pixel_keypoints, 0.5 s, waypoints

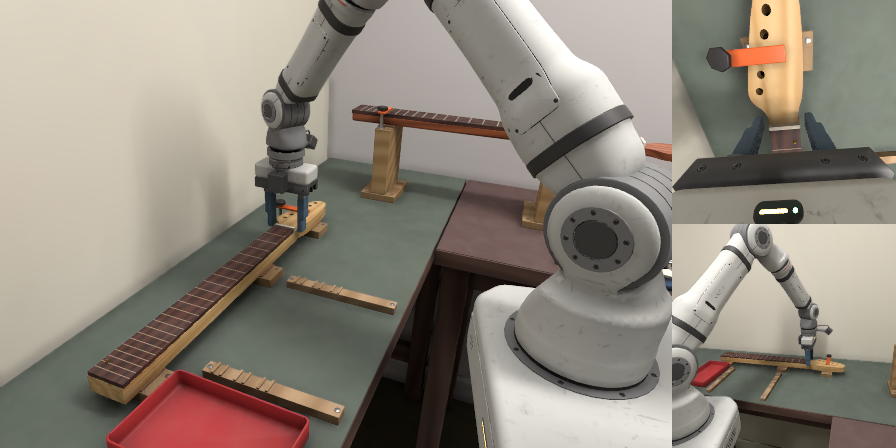R -97 -4 942, -4 90 43, 93 19 -33, 55. Camera 1283, 4 -90 -43

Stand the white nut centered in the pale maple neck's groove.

R451388484433471487469483484
